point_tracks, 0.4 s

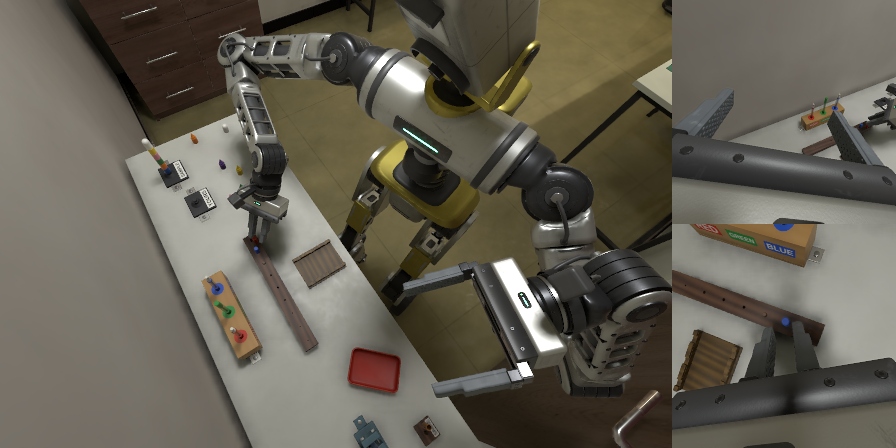R -195 27 806, -25 80 55, -90 -40 16, 21. L 106 127 376, -94 30 17, -11 -73 68, 110. Base. Camera 1634, 3 -43 -90
0: (262.9, 193.2, 0.740)
1: (263.8, 237.2, 0.803)
2: (249.7, 230.7, 0.809)
10: (534.2, 305.9, 0.356)
11: (411.5, 284.1, 0.420)
12: (445.4, 392.5, 0.332)
base: (0.000, 0.000, 0.000)

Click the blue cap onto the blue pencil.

0: (262.9, 194.0, 0.745)
1: (263.9, 237.6, 0.808)
2: (249.9, 231.1, 0.815)
10: (534.1, 306.0, 0.356)
11: (411.4, 284.3, 0.420)
12: (445.4, 392.6, 0.332)
